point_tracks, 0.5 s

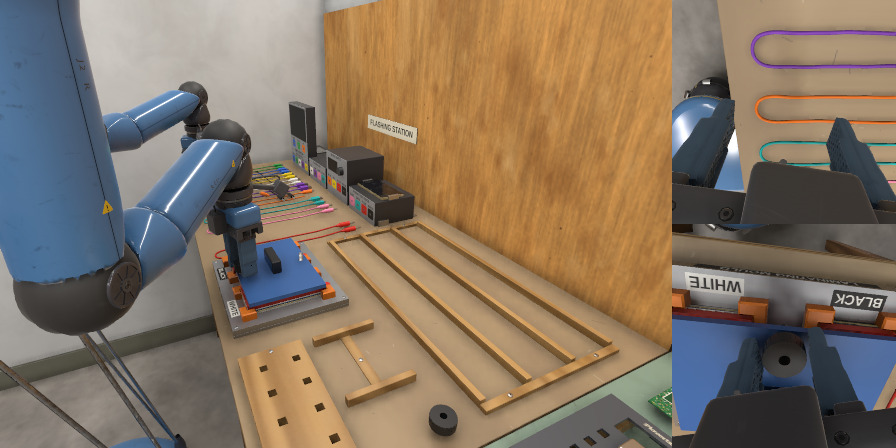R -172 74 703, 2 91 42, -66 -30 69, 39. L -368 -129 1089, 2 91 42, 97 -12 20, 76. Base. Camera 405, -2 -91 -42
0: (233.1, 202.3, 0.654)
1: (249.6, 269.2, 0.683)
2: (233.9, 257.3, 0.724)
10: (198.6, 135.3, 1.038)
11: (223.3, 176.0, 1.098)
12: (188.1, 179.2, 1.079)
base: (0.000, 0.000, 0.000)

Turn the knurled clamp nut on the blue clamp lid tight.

0: (233.1, 201.9, 0.653)
1: (245.7, 267.2, 0.689)
2: (237.7, 258.5, 0.718)
10: (198.6, 135.3, 1.038)
11: (223.3, 176.1, 1.098)
12: (188.2, 179.2, 1.079)
